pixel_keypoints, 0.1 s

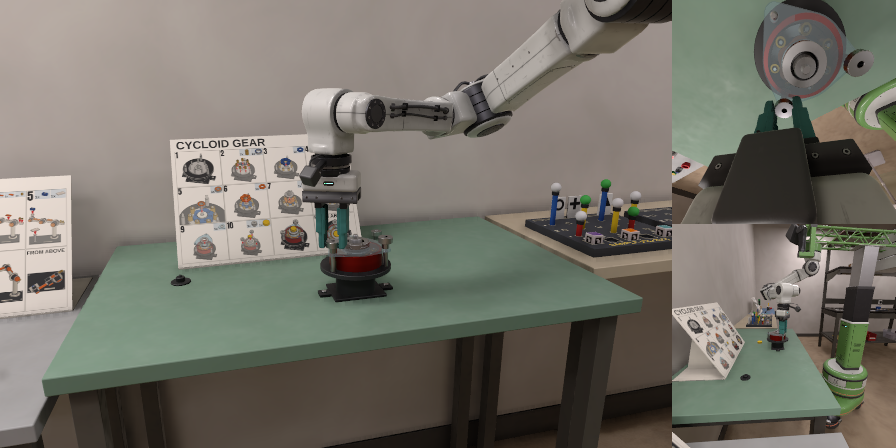R -5 29 887, 2 96 28, 98 4 -20, 25. Base. Camera 389, -1 -96 -28

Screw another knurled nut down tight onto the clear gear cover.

R495422500479523496512521504 B500500500
